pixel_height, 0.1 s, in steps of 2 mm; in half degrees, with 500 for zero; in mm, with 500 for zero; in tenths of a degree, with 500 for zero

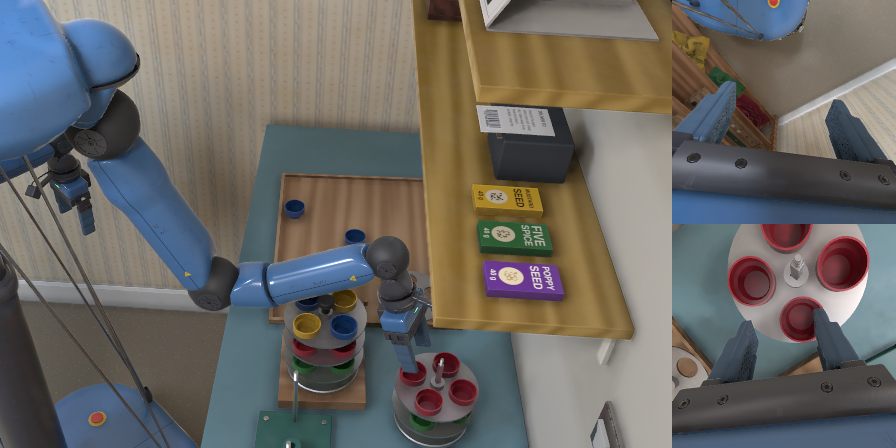R 199 1104 920, 31 94 -15, -43 0 -90, 59. L -551 1179 1357, 1 100 0, -70 0 72, 94. Base. Camera 2085, 3 65 76, 100 -5 0

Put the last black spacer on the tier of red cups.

R415328494498501499500 L076217453
